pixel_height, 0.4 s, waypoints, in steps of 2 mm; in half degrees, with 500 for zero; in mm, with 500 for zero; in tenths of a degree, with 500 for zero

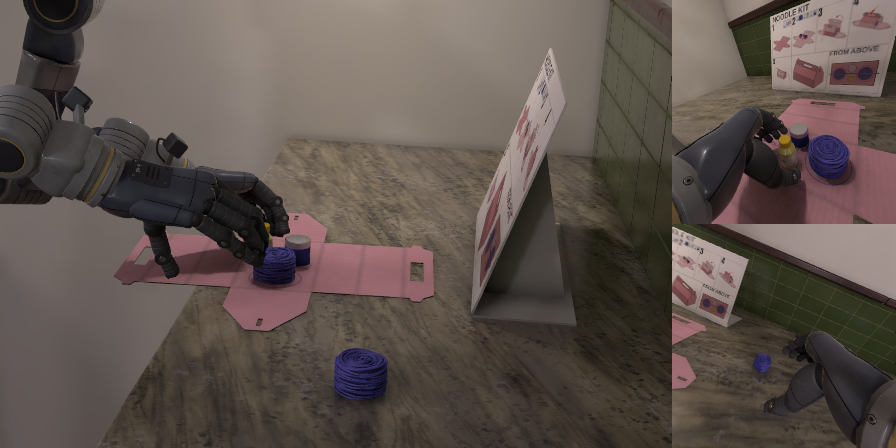R -113 391 1053, 35 88 31, 94 -34 -9, 81, tips 15 -1 125, 21 95 126, 4 95 126, -12 95 122, -27 96 107. L -89 522 1477, 52 83 -21, -72 29 -63, 58, tips 15 -10 124, 21 -83 125, 4 -83 125, -13 -84 122, -27 -86 110. Base. Camera 1470, 1 32 95, 100 -4 0

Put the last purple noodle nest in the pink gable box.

R212252540t500500500i500501500m500500500r500500500l499500500 L255206498500502500501t500500500i500500500m500500500r500500500l500500500 B500500500
